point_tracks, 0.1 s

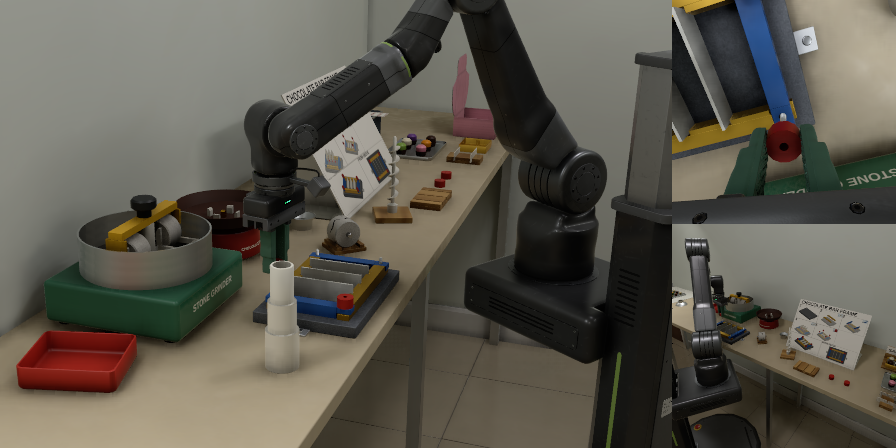R -98 62 1487, -1 95 32, -49 28 -82, 24. Base. Camera 639, 1 -95 -32
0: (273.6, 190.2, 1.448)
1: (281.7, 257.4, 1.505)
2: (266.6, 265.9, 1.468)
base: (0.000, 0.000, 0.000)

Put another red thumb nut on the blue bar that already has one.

0: (274.0, 199.9, 1.454)
1: (278.1, 268.8, 1.501)
2: (271.1, 272.9, 1.484)
